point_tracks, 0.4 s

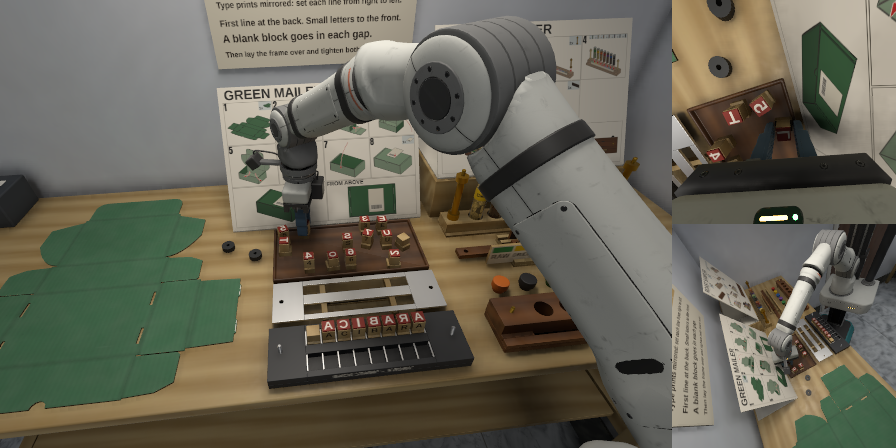R -67 1 768, 2 77 63, 10 -63 77, 27. Base. Camera 521, -1 -77 -63
0: (298.5, 174.8, 0.692)
1: (301.1, 230.8, 0.750)
2: (304.8, 216.7, 0.786)
base: (0.000, 0.000, 0.000)

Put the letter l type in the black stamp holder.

0: (298.9, 174.7, 0.693)
1: (302.2, 226.7, 0.761)
2: (303.8, 220.7, 0.777)
